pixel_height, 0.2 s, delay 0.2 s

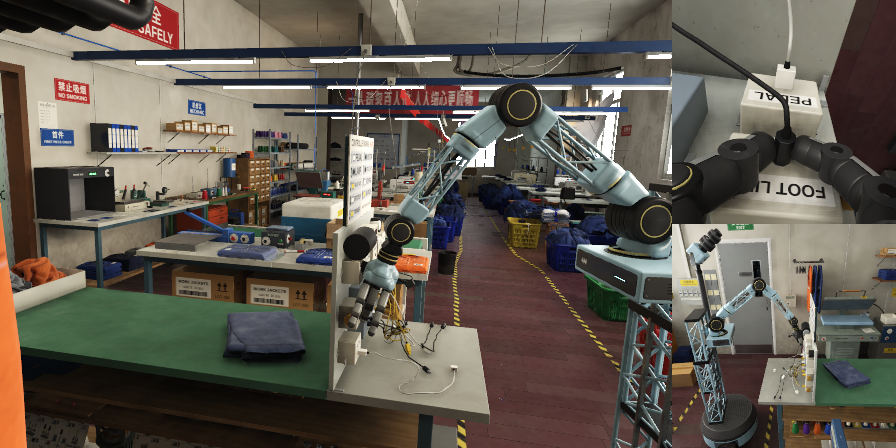R 102 486 1376, -31 95 4, -14 0 -99, 9, tips 0 -18 175, 30 95 176, 0 15 177, -30 108 170. Base. Camera 702, 0 15 99, 100 -3 0

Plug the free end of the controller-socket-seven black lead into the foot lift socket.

R365313216500500500491t500522489i500500500m500468483r500501500 B500500500
